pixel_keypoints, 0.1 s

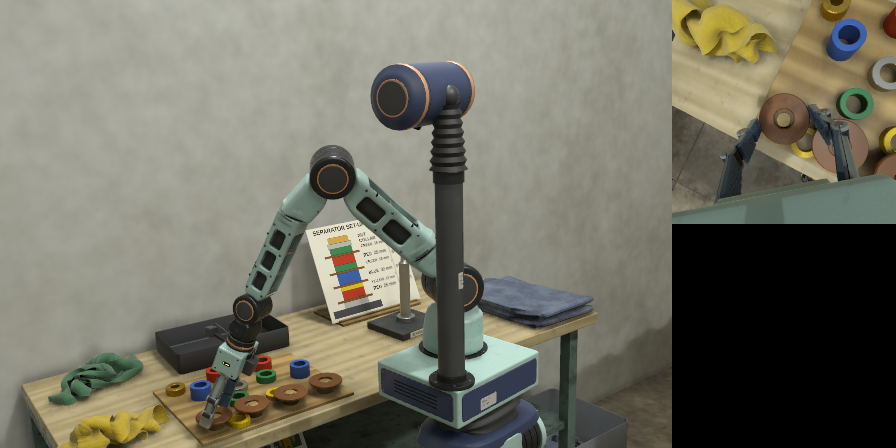R -275 426 1655, -34 88 33, 29 -23 93, 83. Base. Camera 1674, -5 -97 -22

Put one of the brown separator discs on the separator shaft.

R395701499371780502389752496 B500500500
